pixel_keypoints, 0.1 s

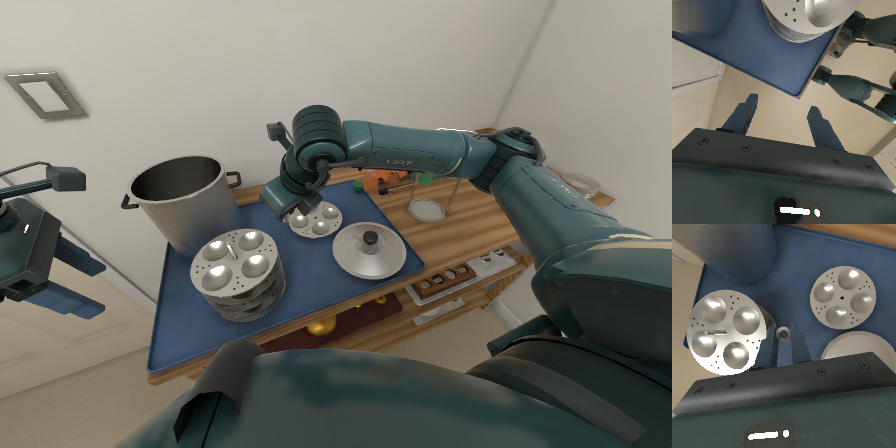R -104 -24 450, -40 38 84, 63 -55 55, 18. L -343 88 313, 11 66 74, 59 56 -59, 70. Base. Camera 480, 0 -71 -70

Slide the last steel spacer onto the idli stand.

R437440396421497424430487406 L148511500 B500500500
